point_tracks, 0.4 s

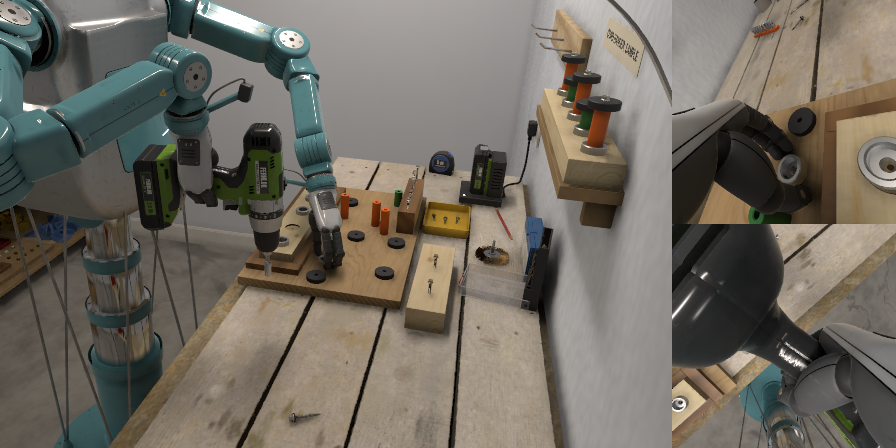R -203 -59 997, 7 29 96, -11 95 -28, 0, tips 15 58 109, 21 44 88, 5 37 78. L -25 68 1245, -4 90 44, -41 -42 81, 44, tips 15 -17 124, 21 -76 126, 4 -76 126. Base. Camera 648, 3 -90 -44
0: (191.8, 159.5, 0.883)
1: (214.2, 181.9, 1.000)
2: (212.2, 193.2, 0.994)
3: (0.015, 0.058, 0.109)
4: (0.021, 0.044, 0.088)
5: (0.005, 0.037, 0.078)
10: (324.4, 203.1, 1.192)
11: (317.0, 248.7, 1.271)
12: (328.9, 262.8, 1.219)
13: (0.015, -0.017, 0.124)
14: (0.021, -0.076, 0.126)
15: (0.004, -0.076, 0.126)
base: (0.000, 0.000, 0.000)

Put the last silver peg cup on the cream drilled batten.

0: (190.3, 155.5, 0.881)
1: (213.4, 180.0, 0.998)
2: (211.5, 191.1, 0.991)
3: (0.020, 0.090, 0.080)
4: (0.019, 0.033, 0.075)
5: (0.006, 0.035, 0.069)
10: (324.1, 202.8, 1.193)
11: (317.8, 249.8, 1.266)
12: (327.4, 261.1, 1.224)
13: (0.015, -0.020, 0.124)
14: (0.021, -0.072, 0.126)
15: (0.004, -0.073, 0.126)
